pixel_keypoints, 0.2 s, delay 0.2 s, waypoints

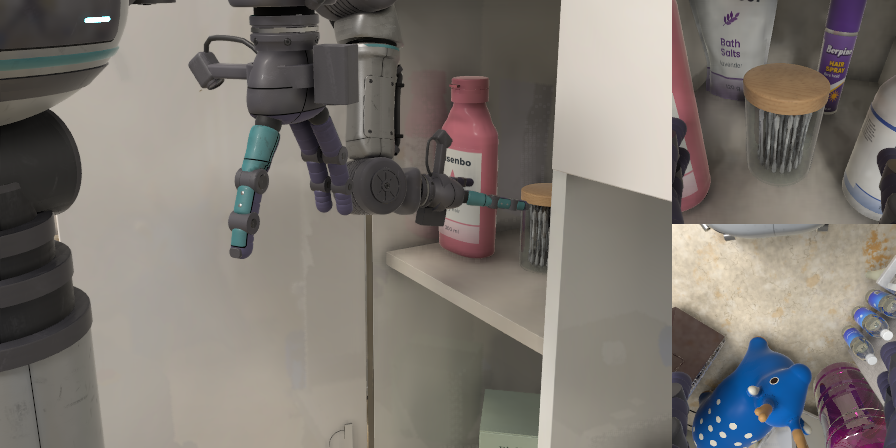R -25 -4 463, 2 96 28, 50 -25 83, 83, tips 0 -50 96, 8 49 97, -8 49 97. L 183 -32 936, 86 4 51, 49 23 -84, 83, tips 0 50 96, 8 -49 97, -8 -49 97. Camera 338, -2 -96 -28

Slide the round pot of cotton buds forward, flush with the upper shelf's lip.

R447169500 L587453510697475510639450509
